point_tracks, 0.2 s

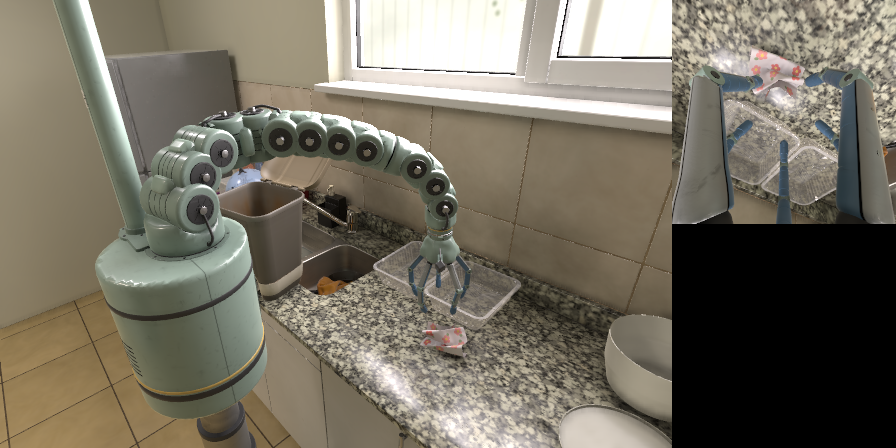R 277 200 1056, 10 88 46, -40 -39 83, 105, tips 0 -59 192, 56 -18 192, 35 48 192, -35 48 192, -56 -18 192. Camera 790, -5 -89 -45
0: (438.4, 259.6, 1.000)
1: (452.6, 310.1, 1.004)
2: (424.0, 284.7, 1.108)
3: (0.000, -0.059, 0.192)
4: (0.056, -0.018, 0.192)
5: (0.035, 0.048, 0.192)
6: (-0.035, 0.048, 0.192)
7: (-0.056, -0.018, 0.192)

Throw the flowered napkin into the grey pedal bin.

0: (452.8, 271.3, 0.973)
1: (468.1, 323.2, 0.975)
2: (437.4, 296.3, 1.080)
3: (0.000, -0.059, 0.191)
6: (-0.035, 0.047, 0.192)
7: (-0.056, -0.019, 0.192)
